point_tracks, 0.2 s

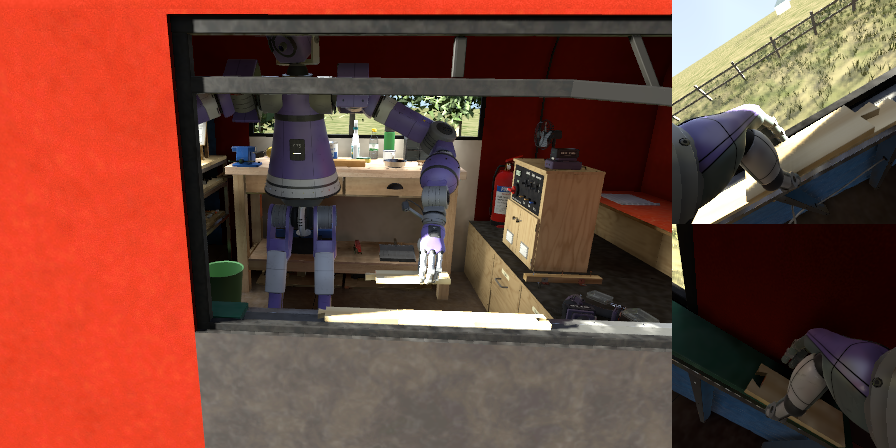R -574 161 1219, 7 96 28, -5 28 -96, 68, tips 15 5 124, 21 89 125, 4 88 126, -12 89 121. L 236 137 1183, -13 95 28, 8 -27 96, 50, tips 15 -13 124, 21 -78 126, 4 -78 125, -13 -78 121. Base. Camera 1293, 1 -96 -28
0: (122.9, 239.9, 1.185)
1: (139.5, 273.9, 1.261)
2: (123.9, 286.7, 1.176)
3: (0.015, 0.005, 0.124)
4: (0.021, 0.089, 0.125)
5: (0.004, 0.088, 0.126)
6: (-0.012, 0.089, 0.121)
10: (429.3, 231.6, 1.150)
11: (419.7, 268.2, 1.217)
12: (422.6, 278.0, 1.150)
13: (0.015, -0.013, 0.124)
14: (0.021, -0.078, 0.126)
15: (0.004, -0.078, 0.125)
16: (-0.013, -0.078, 0.121)
base: (0.000, 0.000, 0.000)

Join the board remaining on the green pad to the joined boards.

0: (117.4, 240.3, 1.184)
1: (134.3, 274.4, 1.260)
2: (118.3, 287.2, 1.175)
4: (0.021, 0.088, 0.125)
5: (0.004, 0.089, 0.126)
10: (429.4, 231.5, 1.150)
11: (420.0, 269.2, 1.210)
12: (422.3, 276.8, 1.157)
13: (0.016, -0.046, 0.116)
14: (0.020, -0.060, 0.121)
15: (0.004, -0.068, 0.123)
16: (-0.013, -0.074, 0.121)
